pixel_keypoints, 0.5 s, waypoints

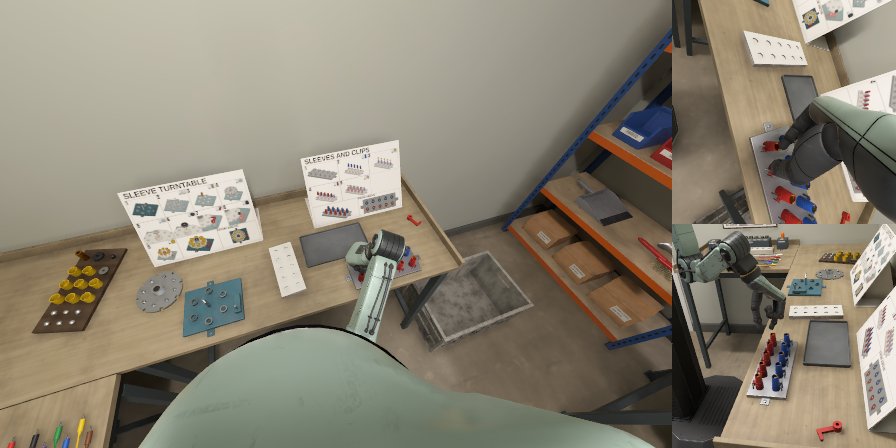R 104 165 868, 34 57 75, -76 -29 58, 9, tips 19 36 149, 21 77 151, 8 52 90, -13 48 80. Base. Head -17 52. Camera 884, 0 -62 -79

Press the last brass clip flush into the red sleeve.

R519548513531575515527572508t500500500i500500500m500500500r500500499 B500500500
